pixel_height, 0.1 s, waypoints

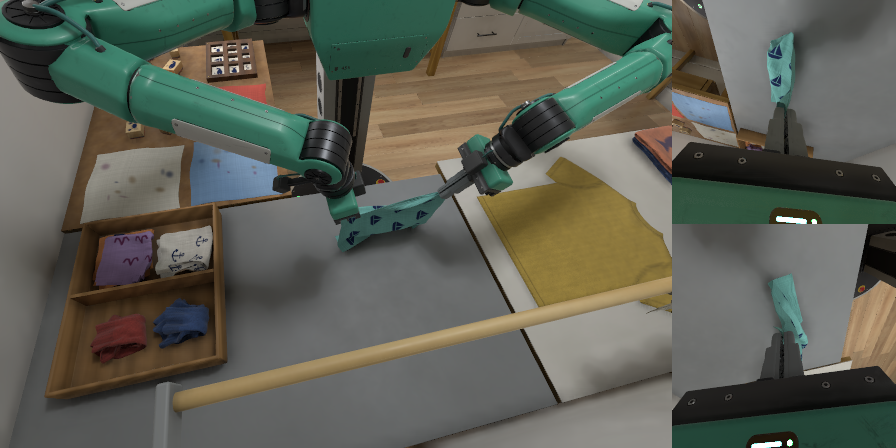R 39 533 360, 22 96 17, -24 -11 96, 2. L 253 533 415, -51 86 -2, 24 12 -96, 2. Base. Camera 719, 2 85 52, 100 -3 0

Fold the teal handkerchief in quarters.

R348227159499500500502 L445208159498500499501 B500500500
